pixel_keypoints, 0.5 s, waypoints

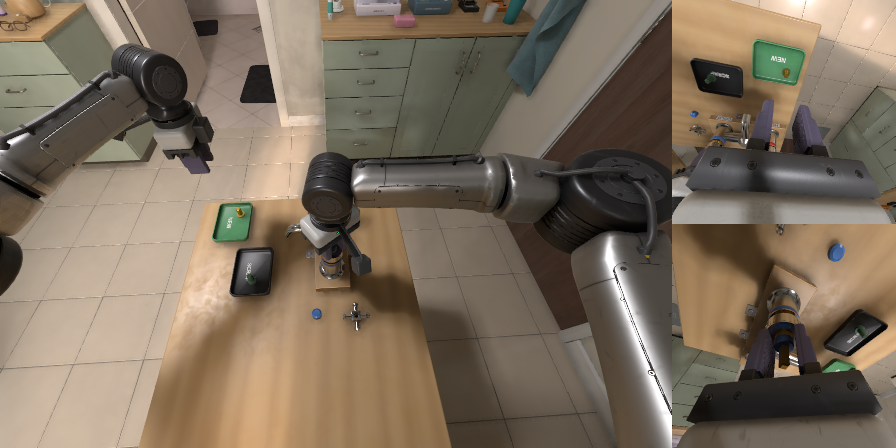R -9 42 525, 0 56 83, -77 53 -36, 27. L -280 -129 543, 0 55 83, -7 -83 55, 26. Base. Camera 588, 0 -56 -83

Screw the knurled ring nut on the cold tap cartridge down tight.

R493477502508515510480546492 L334326499 B500500500
